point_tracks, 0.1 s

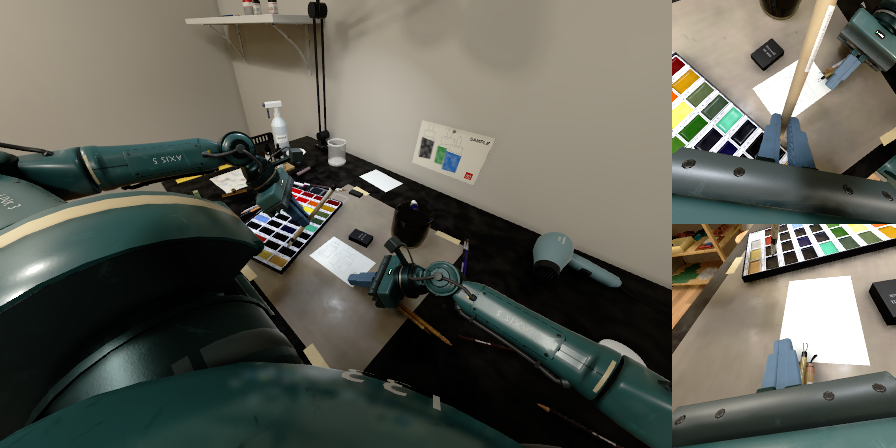R 44 135 545, -75 15 64, 45 -59 67, 0. L -78 -12 545, 54 62 56, 2 66 -75, 10. Base. Head 46 41. Camera 477, 0 -75 -66
0: (399.5, 279.2, 0.467)
1: (351.6, 281.7, 0.538)
2: (354.9, 275.5, 0.551)
10: (268.0, 182.3, 0.477)
11: (302.5, 222.1, 0.534)
12: (303.6, 214.3, 0.556)
base: (0.000, 0.000, 0.000)
head: (0.800, 0.722)

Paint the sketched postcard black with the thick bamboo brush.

0: (399.4, 279.7, 0.469)
1: (351.9, 282.5, 0.540)
2: (355.1, 276.3, 0.553)
10: (285.8, 179.4, 0.473)
11: (318.8, 218.6, 0.533)
12: (319.1, 213.3, 0.548)
